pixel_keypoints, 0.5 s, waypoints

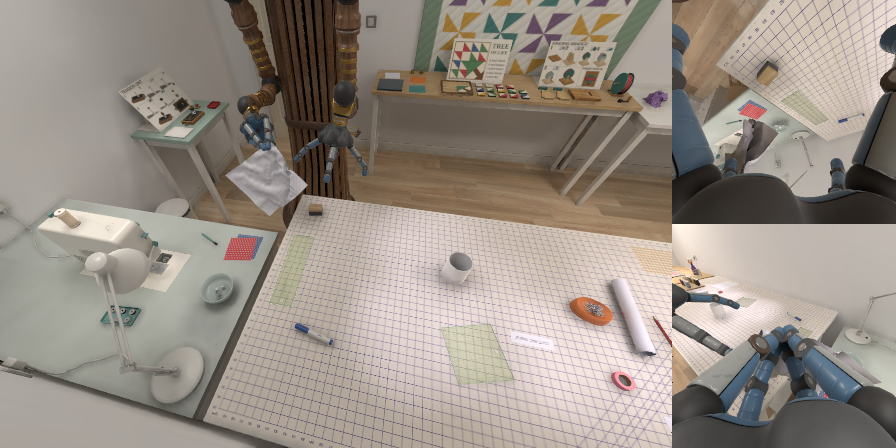R -264 -287 1018, 41 77 -49, -66 62 42, 0, tips 0 -9 183, 12 -1 184, -2 8 183, -14 1 182. L -23 -218 1087, -19 83 52, 98 21 2, 195, tips 0 137 159, 138 0 162, 0 -138 162, -138 0 162. Base. Camera 1811, -4 -65 -76

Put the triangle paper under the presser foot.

R421357500431382500428388500t500515492i477502489m502479489r519499489 L499374500t500501500i500500500m500500500r500500500 B509481500
